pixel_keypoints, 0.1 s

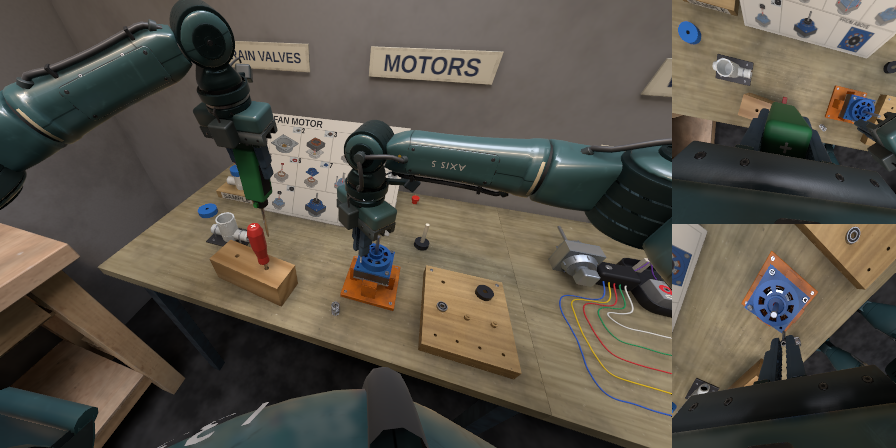R 50 46 499, 0 76 65, 53 55 -64, 8. L -151 -103 469, 5 61 79, 95 21 -22, 42. Base. Head 10 41. Camera 514, 0 -75 -66

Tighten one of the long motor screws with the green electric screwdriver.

R526462516519530509525539520 L393322495430419499407413494 B500500500
